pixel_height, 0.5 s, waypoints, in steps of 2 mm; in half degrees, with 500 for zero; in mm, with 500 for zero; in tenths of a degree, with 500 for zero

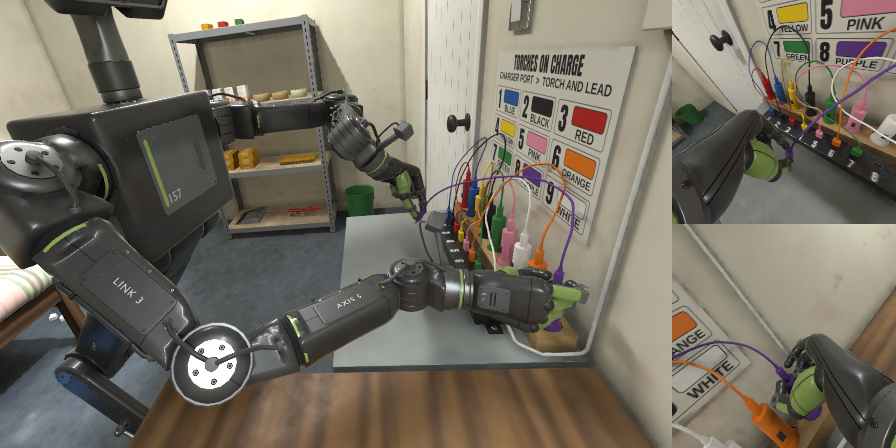R 298 330 404, 91 20 37, 40 -18 -90, 11, tips 18 29 107, 17 66 108, 6 44 71, -10 40 63, -21 40 57. L 143 310 656, 30 93 -24, -62 0 -78, 4, tips 12 -33 124, 16 -60 126, 7 -45 64, -10 -43 57, -22 -41 52. Base. Camera 1241, -5 44 90, 99 11 0

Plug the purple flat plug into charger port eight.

R549281462502499515499t500500500i500500500m500499503r500500503l500500503 L424215463496491495496t502491498i501509497m500500500r500500500l500500500 B500500500
